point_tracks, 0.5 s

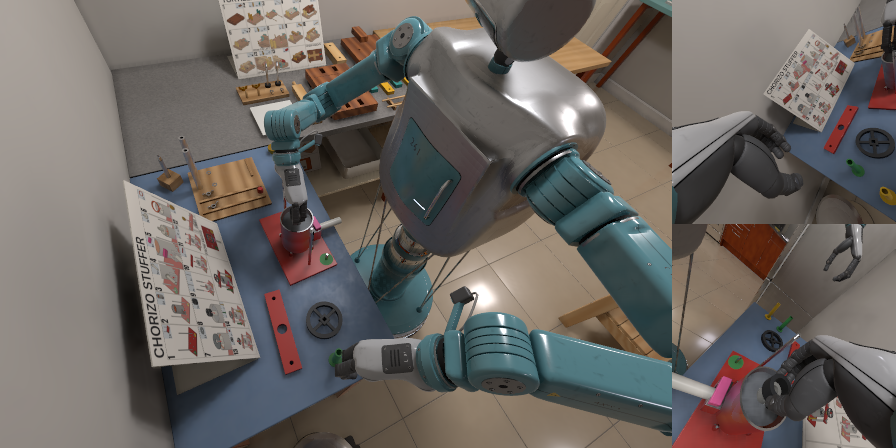R -101 -32 822, -10 55 83, 22 82 -52, 28, tips 15 24 124, 20 68 125, 4 67 125. L 53 229 504, -10 55 83, 99 6 8, 35, tips 15 -22 124, 21 -72 125, 4 -72 125. Base. Camera 840, 10 -55 -83
0: (296.2, 180.2, 0.722)
1: (295.0, 203.5, 0.834)
2: (297.9, 218.3, 0.809)
3: (0.015, 0.024, 0.124)
4: (0.020, 0.068, 0.125)
5: (0.004, 0.067, 0.125)
10: (385.7, 349.6, 0.405)
11: (384.9, 366.3, 0.506)
12: (350.9, 365.4, 0.502)
13: (0.015, -0.022, 0.124)
14: (0.021, -0.072, 0.125)
15: (0.004, -0.072, 0.125)
base: (0.000, 0.000, 0.000)

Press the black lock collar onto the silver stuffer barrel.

0: (296.2, 183.9, 0.733)
1: (295.4, 208.7, 0.841)
2: (297.4, 218.8, 0.824)
3: (0.018, 0.053, 0.114)
4: (0.020, 0.048, 0.119)
5: (0.005, 0.057, 0.122)
10: (385.6, 349.4, 0.405)
11: (384.8, 366.2, 0.506)
12: (350.9, 365.2, 0.502)
15: (0.004, -0.071, 0.125)
